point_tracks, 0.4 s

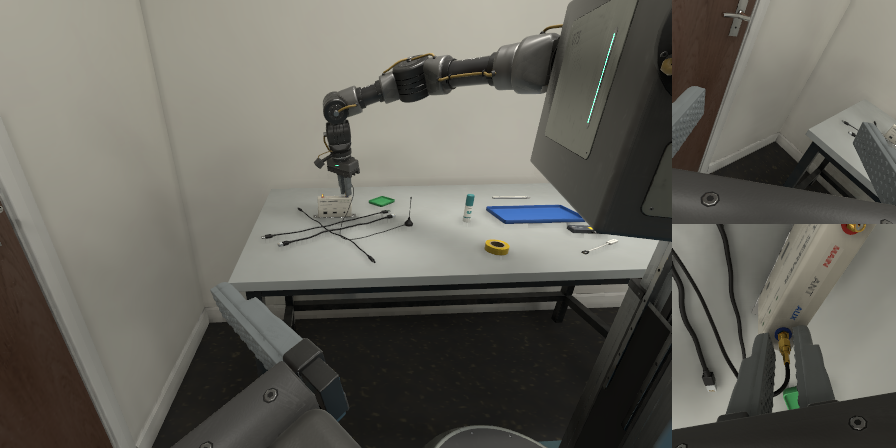R 35 -115 1103, 13 83 54, -68 -33 66, 15. L -102 72 142, -64 -24 73, 74 -44 51, 110. Camera 1232, -1 -92 -40
0: (340.8, 158.0, 1.038)
1: (348.6, 191.6, 1.092)
2: (341.5, 189.0, 1.115)
10: (189.7, 805.6, 0.054)
11: (238.4, 301.1, 0.175)
12: (-98.6, 512.9, 0.109)

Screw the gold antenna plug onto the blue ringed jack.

0: (345.4, 156.2, 1.056)
1: (348.7, 191.6, 1.092)
2: (342.5, 189.1, 1.119)
10: (190.1, 802.6, 0.055)
11: (238.3, 300.9, 0.175)
12: (-98.3, 512.5, 0.109)
